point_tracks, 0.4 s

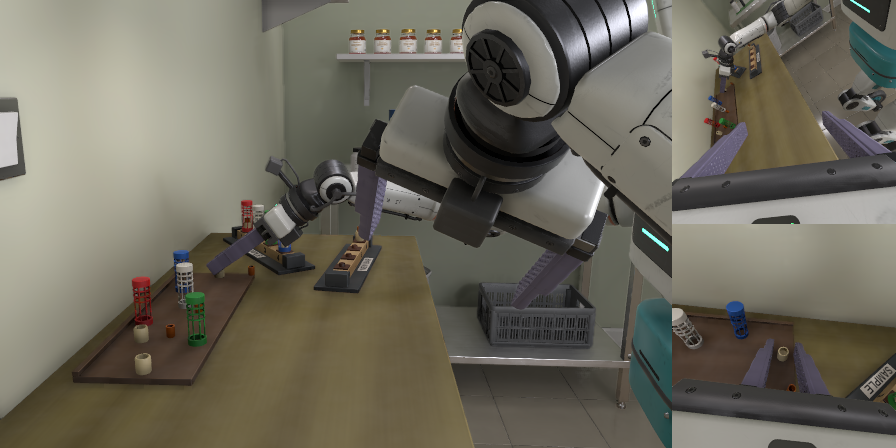R -212 70 1087, -80 55 22, 12 -22 97, 35. L 92 27 499, -1 43 90, 90 41 -18, 128. Base. Camera 1196, 0 -98 -22
0: (269.8, 225.2, 1.060)
1: (213.8, 265.9, 1.061)
2: (223.1, 257.4, 1.114)
10: (477.7, 184.7, 0.391)
11: (529.1, 292.7, 0.486)
12: (364.6, 219.2, 0.513)
base: (0.000, 0.000, 0.000)

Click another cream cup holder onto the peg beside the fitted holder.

0: (269.4, 226.2, 1.061)
1: (213.4, 266.8, 1.062)
2: (222.7, 258.3, 1.115)
10: (477.8, 184.8, 0.391)
11: (529.2, 292.7, 0.486)
12: (364.7, 219.2, 0.512)
